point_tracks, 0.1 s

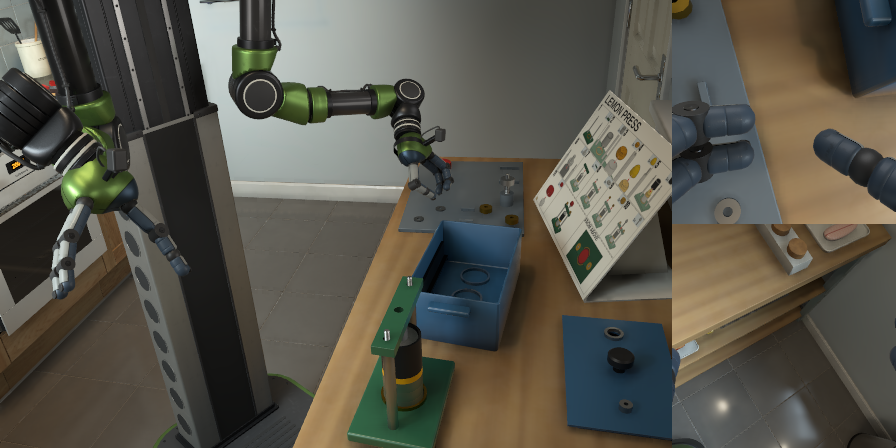R -250 58 736, 36 90 -25, -71 9 -70, 126, tips 0 -75 146, 12 74 147, -12 74 147. L 227 -62 1355, 50 87 1, -58 34 -74, 32, tips 0 25 129, 12 -24 131, -12 -24 131. Base. Camera 707, -9 -88 -47
0: (97.9, 182.6, 0.766)
1: (178.6, 263.8, 0.787)
2: (61.9, 281.3, 0.685)
3: (0.000, -0.075, 0.146)
4: (0.012, 0.074, 0.147)
5: (-0.012, 0.074, 0.147)
10: (411.4, 147.0, 1.354)
11: (433.2, 198.3, 1.336)
12: (444.0, 191.0, 1.374)
13: (0.000, 0.025, 0.129)
14: (0.012, -0.024, 0.131)
15: (-0.012, -0.024, 0.131)
base: (0.000, 0.000, 0.000)

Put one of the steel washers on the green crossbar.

0: (97.9, 182.7, 0.766)
1: (178.7, 263.9, 0.787)
2: (61.9, 281.4, 0.685)
10: (410.9, 143.9, 1.397)
11: (434.8, 192.8, 1.394)
12: (440.8, 184.6, 1.437)
